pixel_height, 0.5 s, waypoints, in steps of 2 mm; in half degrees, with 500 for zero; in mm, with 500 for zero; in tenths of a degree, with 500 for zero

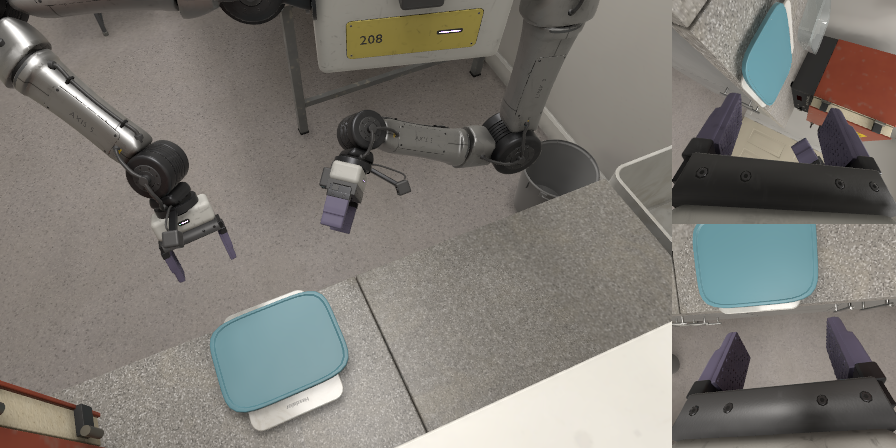R -254 728 350, 26 82 -52, -89 0 -45, 80. L -29 751 431, -27 41 -87, -13 -91 -39, 80. Base. Camera 1760, -4 87 50, 100 4 0

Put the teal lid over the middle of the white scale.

R204259516 L336220506502500501500 B500500500
